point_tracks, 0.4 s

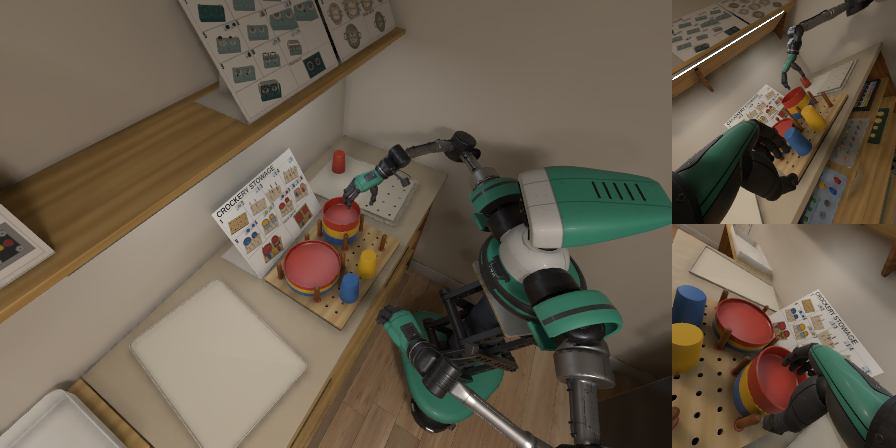R 89 -74 1161, -17 66 73, -94 12 -33, 77, tips 15 1 124, 21 93 126, 4 93 125, -13 93 121, -27 94 107. L 158 273 844, -17 34 92, 32 90 -28, 31, tips 15 -24 125, 21 -70 125, 3 -70 125, -13 -71 122, -28 -72 110. Base. Camera 1895, 4 -65 -75
0: (367.0, 177.7, 1.074)
1: (370.9, 201.5, 1.177)
2: (346.9, 204.2, 1.145)
3: (0.015, 0.001, 0.124)
4: (0.021, 0.093, 0.126)
5: (0.004, 0.093, 0.125)
6: (-0.013, 0.093, 0.121)
7: (-0.027, 0.094, 0.107)
10: (412.1, 322.8, 0.733)
11: (397.9, 334.7, 0.837)
12: (390.7, 315.7, 0.851)
13: (0.015, -0.024, 0.125)
14: (0.021, -0.070, 0.125)
15: (0.003, -0.070, 0.125)
16: (-0.013, -0.071, 0.122)
17: (-0.028, -0.072, 0.110)
base: (0.000, 0.000, 0.000)

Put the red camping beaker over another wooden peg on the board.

0: (360.5, 162.5, 1.149)
1: (365.4, 187.3, 1.248)
2: (341.3, 185.8, 1.229)
3: (0.015, 0.000, 0.124)
4: (0.021, 0.093, 0.125)
6: (-0.013, 0.093, 0.122)
10: (412.1, 322.7, 0.733)
11: (398.0, 334.7, 0.837)
12: (390.7, 315.5, 0.851)
15: (0.004, -0.070, 0.125)
17: (-0.028, -0.073, 0.110)
